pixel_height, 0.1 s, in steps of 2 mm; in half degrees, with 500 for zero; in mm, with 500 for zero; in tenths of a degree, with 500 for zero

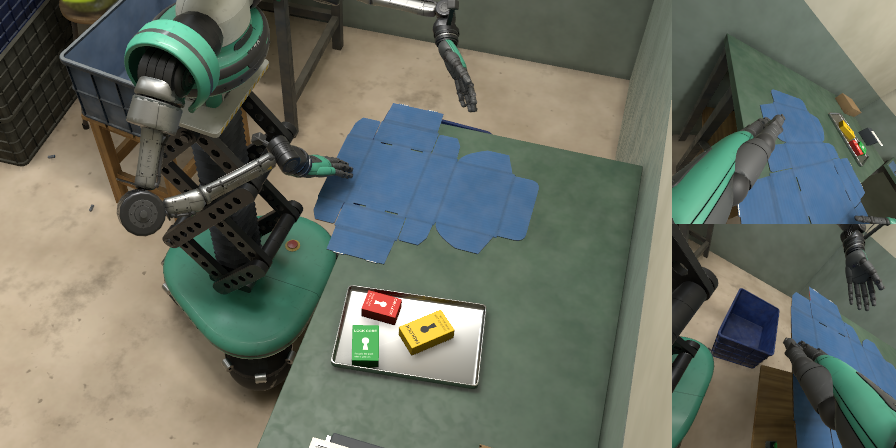R -95 1559 1406, -3 100 -7, 67 7 74, 30, tips 55 104 74, 27 145 95, 5 153 102, -18 145 97, -39 121 88. L 213 1460 1654, -61 26 -75, -79 -30 54, 30, tips 55 -104 75, 27 -144 97, 4 -154 102, -18 -145 98, -40 -122 87. Base. Camera 2409, -2 77 64, 100 3 0

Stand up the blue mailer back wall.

R314194420496494494499t501501500i500501500m500500500r500500500l500502497 L443084482488497531499t501500500m500501500r500500501l500497497 B500500500
